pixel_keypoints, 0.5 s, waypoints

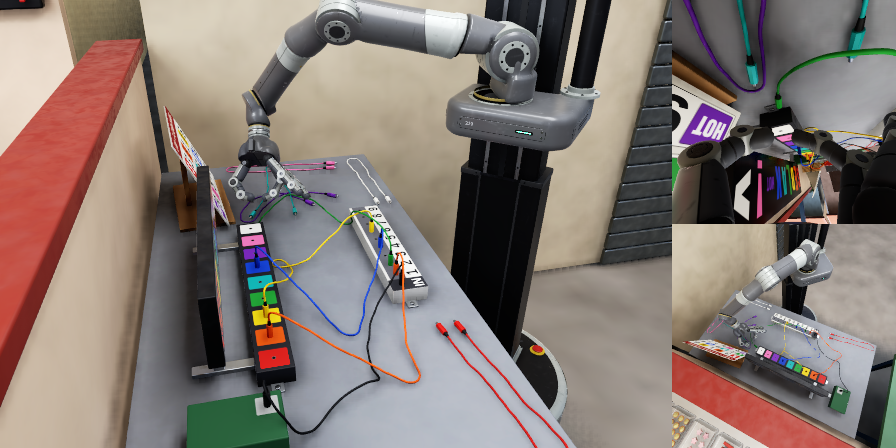R -209 -64 1496, 2 98 -17, 98 -5 -20, 20, tips 0 -24 158, 30 125 157, 0 19 160, -30 121 160. Base. Camera 1535, -1 -88 -48

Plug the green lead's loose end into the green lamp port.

R423406504416471503427469504t500503500i500500500m500500500r500505496 B500500500
